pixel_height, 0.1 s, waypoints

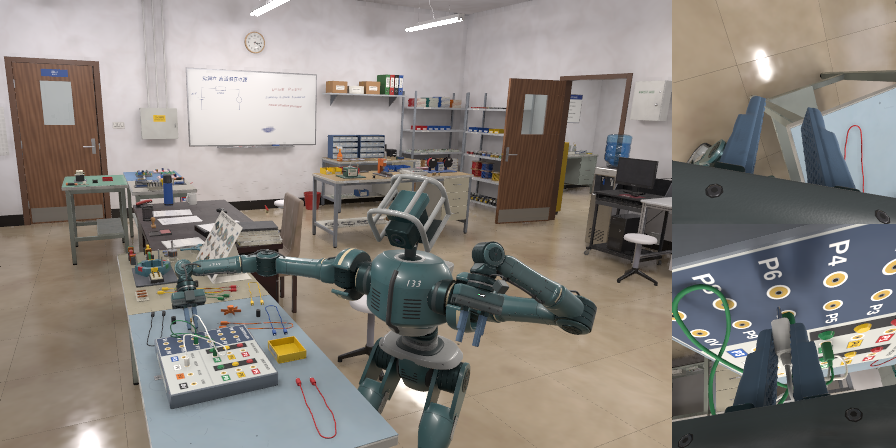R -476 753 1599, 27 78 -56, 90 0 44, 12. L 325 531 1088, -25 90 -36, -97 -25 6, 30. Base. Camera 846, 1 23 97, 100 -2 0

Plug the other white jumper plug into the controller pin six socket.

R192325091500500500488 L467338314 B500501500
